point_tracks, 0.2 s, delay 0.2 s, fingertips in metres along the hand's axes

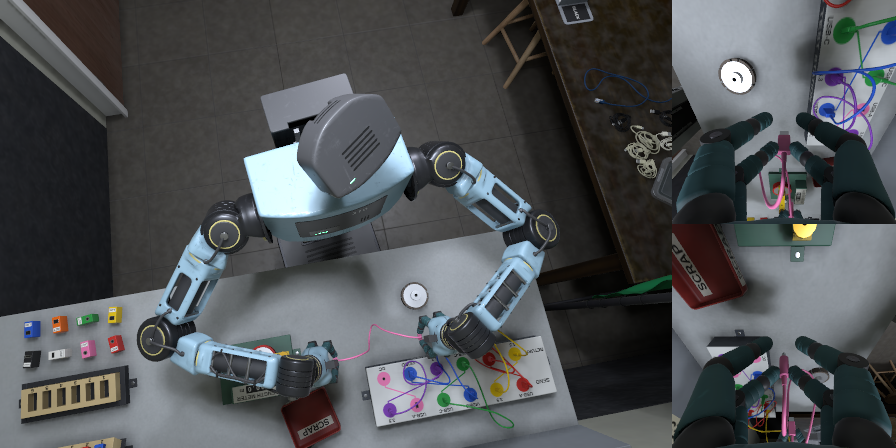R -21 336 985, 27 20 94, -18 -95 25, 23, tips 18 -19 131, 19 19 131, -19 11 130, -19 -11 130. L 229 274 990, -15 27 95, 17 96 -24, 23, tips 19 20 131, 19 -19 131, -19 -13 131, -19 14 131. Base. Camera 1209, 0 -25 -97
0: (310.7, 367.1, 0.872)
1: (328.0, 369.2, 0.980)
2: (325.0, 351.2, 0.990)
3 thumb: (0.018, -0.019, 0.131)
4 index: (0.019, 0.019, 0.131)
5 middle: (-0.019, 0.011, 0.130)
6 ring: (-0.019, -0.011, 0.130)
10: (448.6, 334.3, 0.875)
11: (430.0, 343.4, 0.984)
12: (426.1, 325.5, 0.995)
13 thumb: (0.019, 0.020, 0.131)
14 index: (0.019, -0.019, 0.131)
15 middle: (-0.019, -0.013, 0.131)
16 ring: (-0.019, 0.014, 0.131)
base: (0.000, 0.000, 0.000)

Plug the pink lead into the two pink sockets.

0: (358.8, 362.3, 0.882)
1: (371.2, 364.5, 0.990)
2: (367.8, 346.9, 1.000)
4 index: (0.019, 0.020, 0.130)
5 middle: (-0.019, -0.004, 0.123)
6 ring: (-0.019, 0.004, 0.123)
10: (459.3, 391.6, 0.842)
11: (436.9, 395.0, 0.950)
12: (432.6, 375.8, 0.960)
14 index: (0.019, -0.020, 0.131)
15 middle: (-0.019, 0.003, 0.123)
16 ring: (-0.019, -0.003, 0.123)
